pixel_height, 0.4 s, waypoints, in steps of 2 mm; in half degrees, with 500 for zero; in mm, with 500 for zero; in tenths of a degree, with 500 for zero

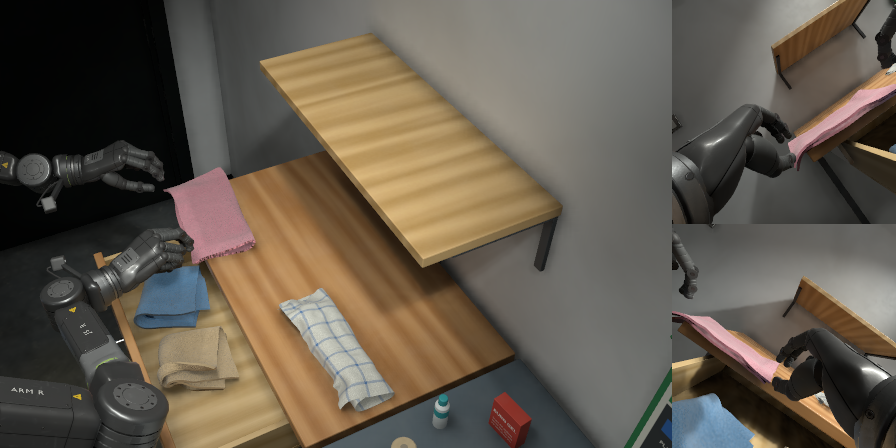R -289 951 952, 60 61 51, 46 -79 40, 22, tips 15 28 124, 23 65 125, 6 66 125, -10 40 66, -21 39 60. L -378 954 1167, 79 60 12, -60 80 -9, 23, tips 15 -28 124, 24 -65 125, 6 -66 125, -10 -40 66, -22 -40 60. Base. Camera 1771, 0 68 73, 100 1 0

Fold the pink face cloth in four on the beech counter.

R179254410501500499501t500500500i500501500m500500500r500500500l500500500 L151178410500506499535t500518500i500481500m500481500r500500500l500500500 B500500500
